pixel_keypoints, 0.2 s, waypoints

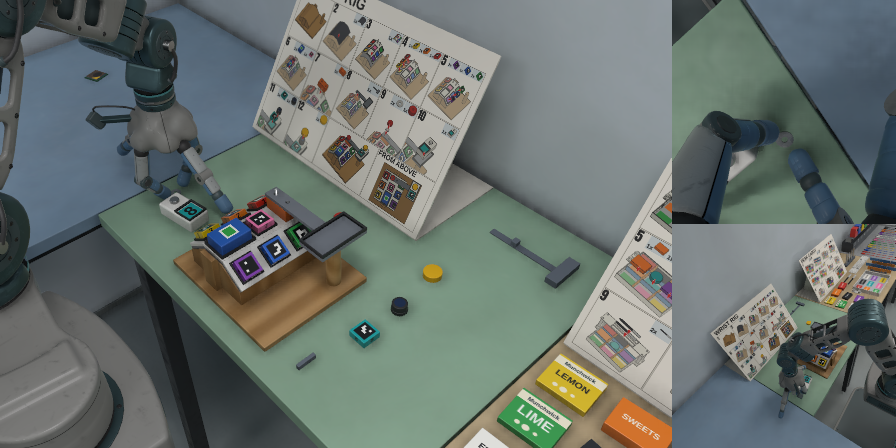R -272 -67 1155, 0 74 67, 61 -53 58, 20, tips 0 -20 158, 124 0 138, 0 19 157, -124 0 138. Base. Camera 747, -1 -74 -67

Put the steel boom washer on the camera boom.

R324353503330449504346434501t500500500i499500500m500500500r501500501 B500500500
